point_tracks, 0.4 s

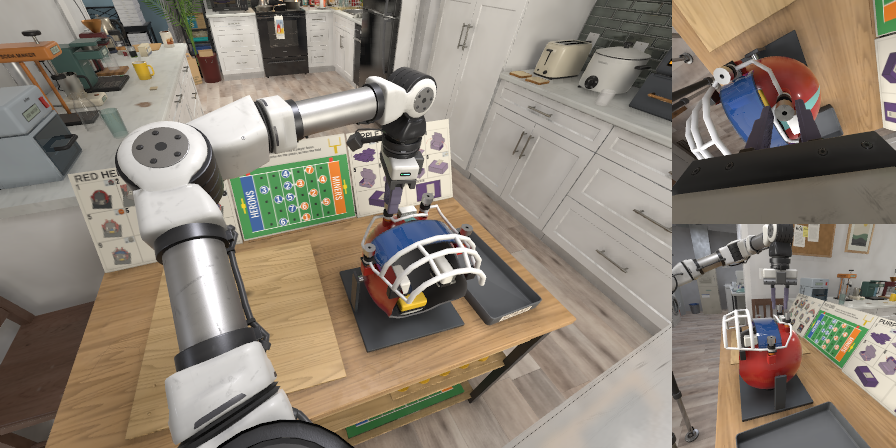R 118 -47 608, 0 73 68, -6 -68 73, 31. Base. Head -25 43. Camera 705, 0 -73 -68
0: (398.5, 150.4, 0.526)
1: (392.3, 208.7, 0.590)
2: (387.5, 193.7, 0.627)
base: (0.000, 0.000, 0.000)
head: (-0.443, 0.751)

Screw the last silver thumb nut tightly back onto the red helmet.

0: (398.5, 150.8, 0.527)
1: (391.4, 204.2, 0.602)
2: (388.3, 198.5, 0.616)
head: (-0.446, 0.750)
